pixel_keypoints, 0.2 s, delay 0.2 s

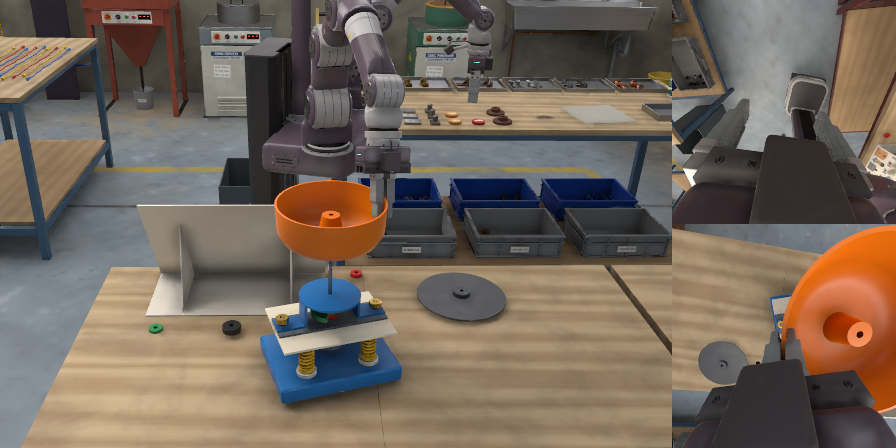R 88 -25 1318, -1 99 14, -94 4 -35, 10. L 419 -395 2104, -2 89 45, -22 43 -87, 94. Base. Camera 914, 2 -89 -45

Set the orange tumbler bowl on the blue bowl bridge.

R546403509549496507540496510 L640246500635313500636298500 B500500500
